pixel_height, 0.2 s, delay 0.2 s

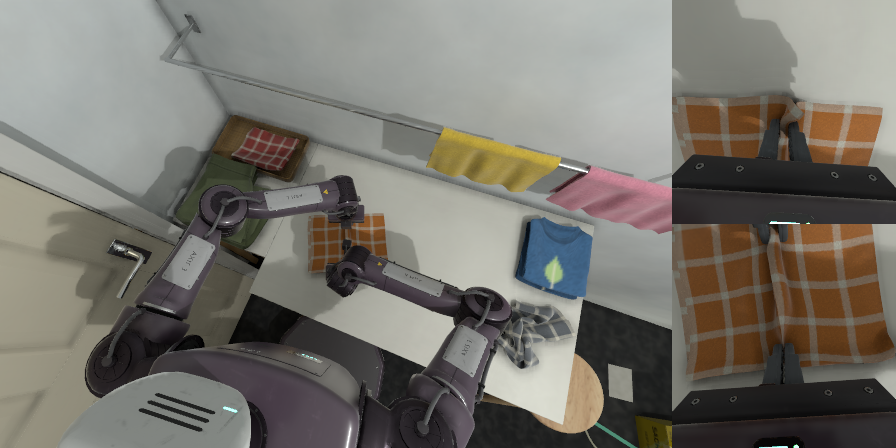R -51 972 183, 1 94 35, 100 0 -3, 2. L -46 974 336, 0 100 7, 100 0 -3, 12. Base. Camera 988, -8 94 32, 100 9 0

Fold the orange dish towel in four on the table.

R346265018500500500515 L347221013500500500494 B500500500
